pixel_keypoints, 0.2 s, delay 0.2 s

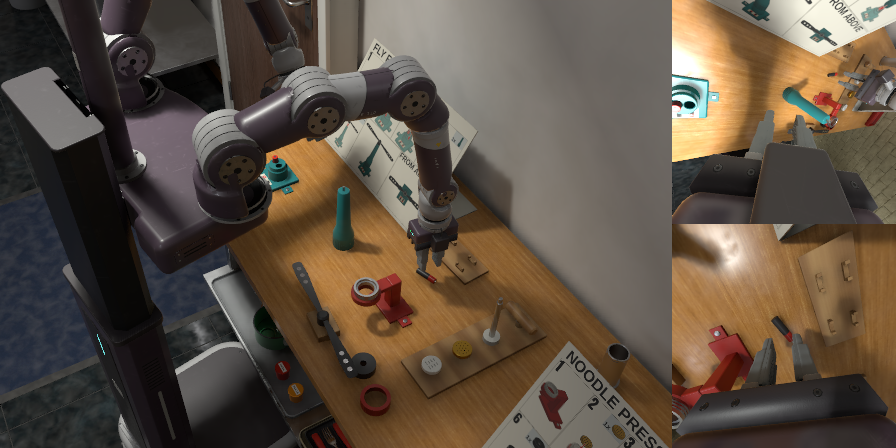R 203 80 1662, 1 69 72, 94 -25 23, 25. L -46 -204 1740, 33 89 31, 52 10 -85, 28. Base. Camera 2121, 0 -69 -72

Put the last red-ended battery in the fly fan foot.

R597501503585566500599548507 L470284488498356474489361476 B500500500
